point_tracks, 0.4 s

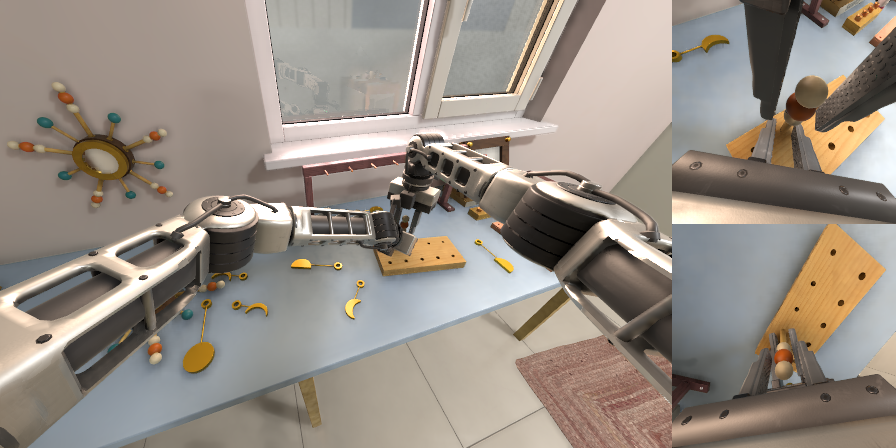R 185 6 607, -5 81 58, 78 39 -49, 36. L 180 53 640, 43 21 88, 79 37 -48, 22. Base. Camera 487, 0 -78 -63
0: (414.1, 184.8, 0.538)
1: (393.7, 221.2, 0.621)
2: (412.8, 229.3, 0.594)
10: (388.5, 234.8, 0.535)
11: (404.9, 244.7, 0.630)
12: (391.1, 238.5, 0.650)
base: (0.000, 0.000, 0.000)

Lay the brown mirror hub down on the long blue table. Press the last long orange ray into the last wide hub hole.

0: (414.0, 185.0, 0.538)
1: (399.5, 223.8, 0.613)
2: (406.4, 226.8, 0.603)
10: (388.3, 234.8, 0.535)
11: (404.7, 244.6, 0.630)
12: (390.9, 238.5, 0.650)
